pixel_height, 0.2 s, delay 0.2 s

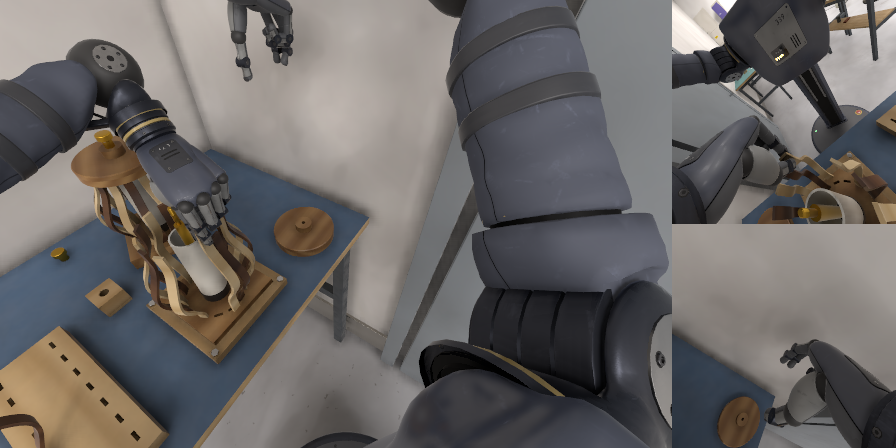R -124 186 553, 0 100 0, 53 0 85, 72, tips 15 3 125, 24 90 126, 7 90 125, -10 40 66, -21 39 59. L -189 322 276, 6 100 -5, -76 8 65, 0, tips 19 -38 124, 17 -52 126, 7 -45 62, -10 -43 56, -22 -42 51. Base. Camera 569, 0 73 68, 100 0 0

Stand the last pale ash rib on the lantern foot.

R264063383t500500500i500500500m500500500r500500500l500500499 L203235248499525500501t500481492i503520493m500500500r500500500l501501501 B500500500
